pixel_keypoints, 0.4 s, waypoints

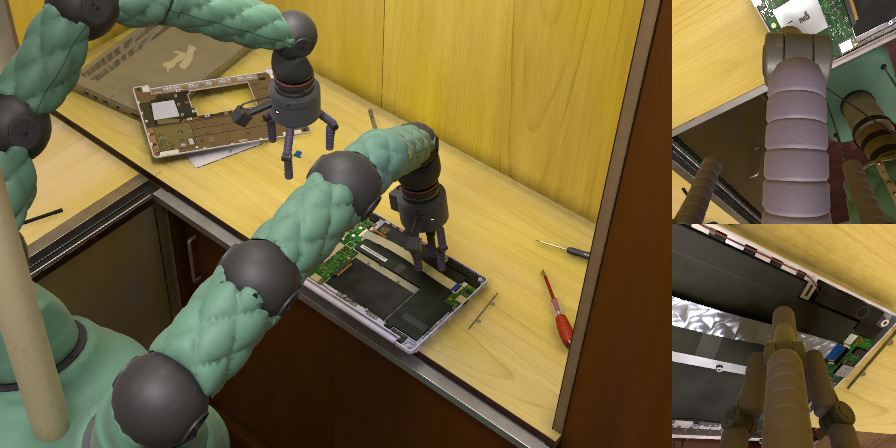R 166 63 1968, 16 78 60, 94 -31 16, 33. L -66 -116 1899, 0 72 69, 74 46 -49, 102. Camera 1450, -1 -72 -69

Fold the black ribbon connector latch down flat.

R622495482617580486645563485 L458313500487420500435374500
